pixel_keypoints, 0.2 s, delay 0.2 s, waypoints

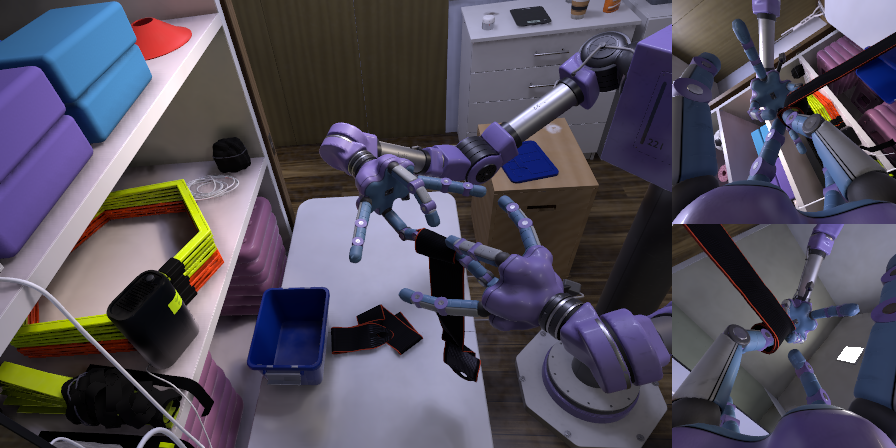R 163 6 791, 55 62 -55, 2 -67 -74, 26, tips 0 -23 179, 146 0 157, 0 23 179, -146 0 157. L 203 41 744, -51 -42 75, 43 63 65, 0, tips 0 11 182, 116 0 177, 1 -8 183, -116 0 177. Camera 1140, -15 -71 -69

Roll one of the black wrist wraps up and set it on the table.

R550437495590505492594483497t500500500i501500500m500500500r501500500 L678591500t500485492i500500500m499519491r500500500
